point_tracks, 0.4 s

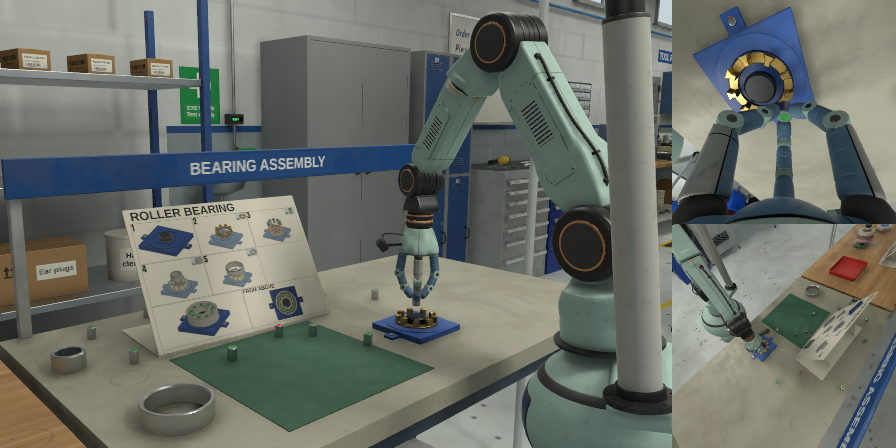R 179 153 1343, -1 99 17, 13 -16 98, 13, tips 0 -14 146, 13 8 146, -12 7 146. Base. Camera 1327, 1 -99 -17
0: (417.7, 238.7, 1.323)
1: (416.0, 293.9, 1.327)
2: (416.0, 289.9, 1.359)
3: (0.000, -0.014, 0.146)
4: (0.013, 0.008, 0.146)
5: (-0.012, 0.007, 0.146)
base: (0.000, 0.000, 0.000)

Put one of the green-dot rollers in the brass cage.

0: (417.6, 239.5, 1.324)
1: (416.0, 294.0, 1.333)
2: (416.0, 291.5, 1.353)
3: (0.000, -0.003, 0.141)
4: (0.000, 0.000, 0.139)
5: (0.002, -0.001, 0.139)
